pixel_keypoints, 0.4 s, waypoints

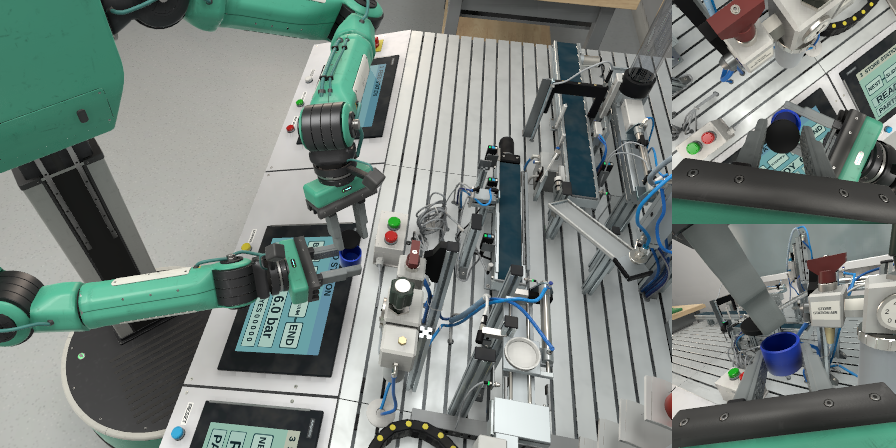R 26 64 992, 95 -17 24, 29 76 -59, 38. L 25 22 952, 18 82 55, -85 41 -33, 38. Camera 1017, 0 -62 -78

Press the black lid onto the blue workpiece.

R449571500510536497517568503 L503447507503543509526525505
